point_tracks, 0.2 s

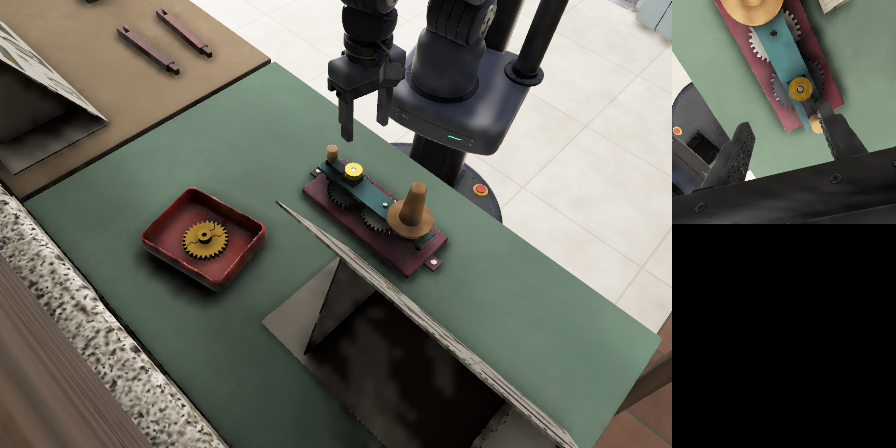R 46 -158 857, 1 69 72, -82 42 -40, 60. Base. Camera 761, 6 -58 -81
0: (366.8, 54.6, 0.771)
1: (383.7, 115.2, 0.873)
2: (343.7, 132.7, 0.841)
base: (0.000, 0.000, 0.000)

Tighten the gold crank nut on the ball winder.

0: (368.7, 32.7, 0.780)
1: (390.9, 101.1, 0.870)
2: (347.8, 114.6, 0.843)
